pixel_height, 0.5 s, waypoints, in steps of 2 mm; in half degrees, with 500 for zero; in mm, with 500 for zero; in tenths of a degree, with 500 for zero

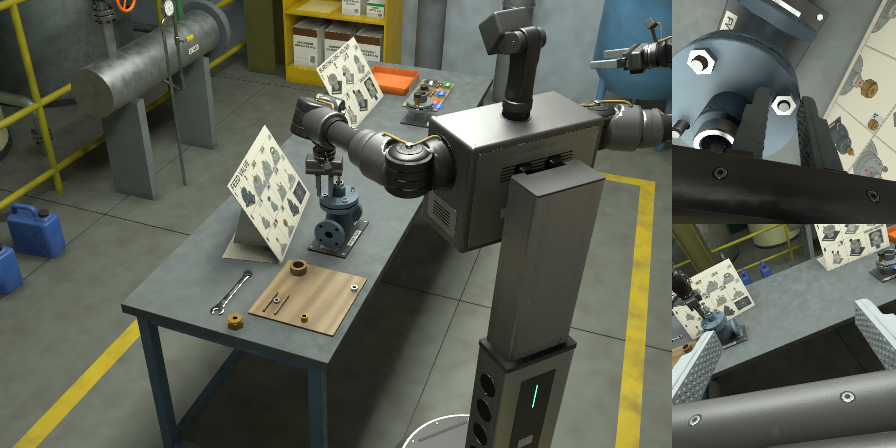R 750 725 1935, -79 29 54, 57 4 82, 110. L -41 1137 1899, 0 100 0, -99 0 11, 24. Base. Camera 2118, 0 55 83, 100 0 0

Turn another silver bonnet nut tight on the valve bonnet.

R601059697 L324191491500414500500 B500500500
